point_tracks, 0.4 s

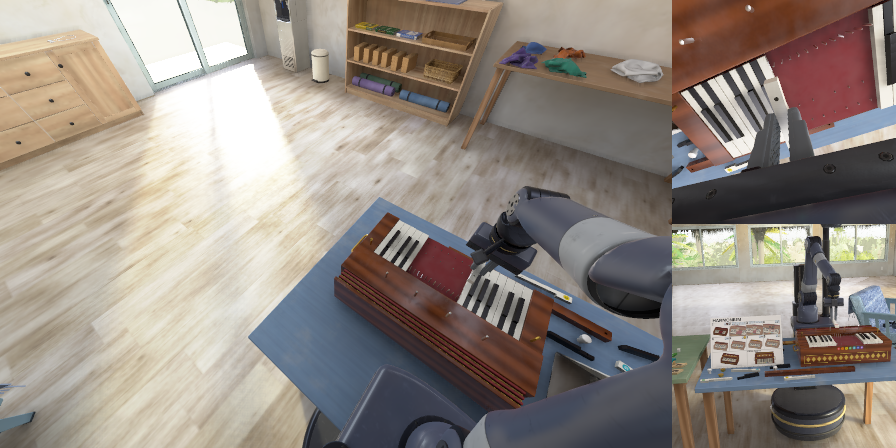R 351 106 591, 5 58 81, -73 -53 43, 12. Base. Camera 775, 0 -63 -78
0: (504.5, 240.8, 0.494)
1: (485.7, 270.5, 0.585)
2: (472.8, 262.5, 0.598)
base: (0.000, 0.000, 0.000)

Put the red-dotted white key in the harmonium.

0: (488.7, 257.2, 0.547)
1: (471.7, 280.3, 0.640)
2: (464.1, 276.0, 0.648)
